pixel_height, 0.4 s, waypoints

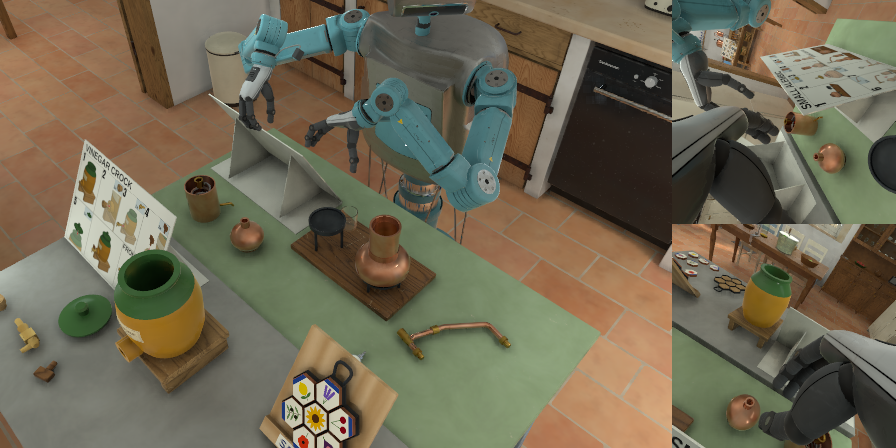R -184 834 1205, 19 96 -19, -69 -1 -72, 28, tips 15 25 124, 22 69 125, 4 68 125. L -10 847 1079, -31 90 -31, 72 1 -70, 96, tips 15 23 117, 21 -117 118, 4 -117 119. Base. Camera 1184, 0 71 71, 100 0 0

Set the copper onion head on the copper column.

R262121350499500499501t500500500m500500500 L330156337t500501500i500500500m500499500 B520406501
